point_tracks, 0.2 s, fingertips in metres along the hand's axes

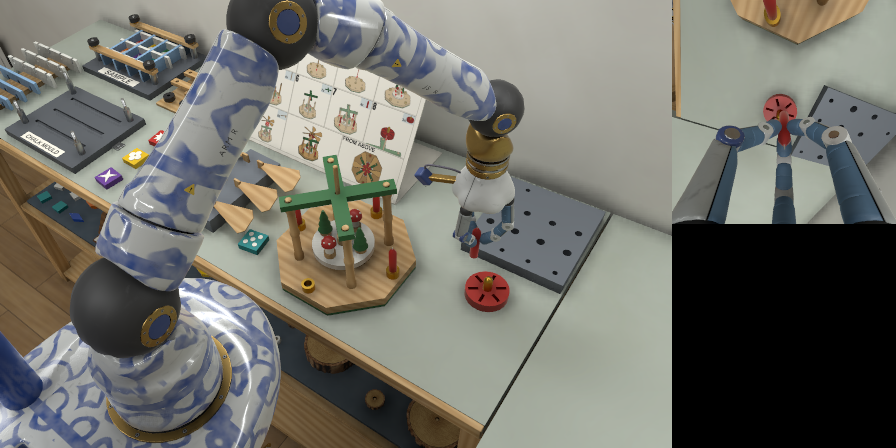R 228 19 980, 7 68 73, 71 -55 44, 9, tips 0 -12 145, 11 6 145, -11 6 145. Base. Camera 879, -8 -69 -72
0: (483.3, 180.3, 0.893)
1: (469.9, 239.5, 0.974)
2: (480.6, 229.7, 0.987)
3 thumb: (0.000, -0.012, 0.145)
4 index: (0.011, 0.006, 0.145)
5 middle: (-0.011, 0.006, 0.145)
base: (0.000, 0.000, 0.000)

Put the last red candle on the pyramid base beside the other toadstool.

0: (481.7, 179.5, 0.892)
1: (470.0, 237.4, 0.975)
2: (477.5, 230.5, 0.984)
3 thumb: (0.000, -0.001, 0.140)
4 index: (-0.004, -0.002, 0.136)
5 middle: (0.004, -0.002, 0.136)
